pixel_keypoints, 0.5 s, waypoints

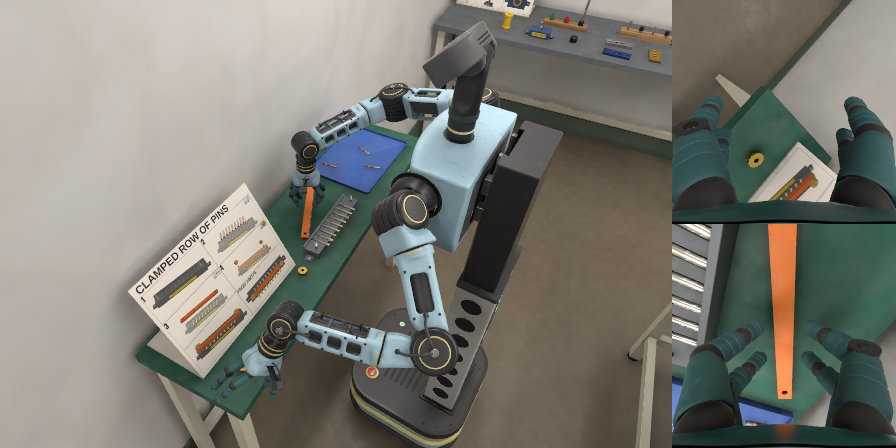R -93 -79 1590, 0 70 72, -100 -4 3, 37, tips 19 -26 131, 19 27 131, -19 26 131, -19 -27 131. L -206 377 1096, -46 79 39, -78 -16 -60, 112, tips 19 66 131, 19 -66 131, -19 -66 131, -19 66 131. Base. Camera 1134, 1 -70 -72

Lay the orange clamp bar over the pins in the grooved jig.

R470432515482473514461472514t500500500i500501500m500501500r500500500 L430692500i500500500m500500500r500500500 B500500500
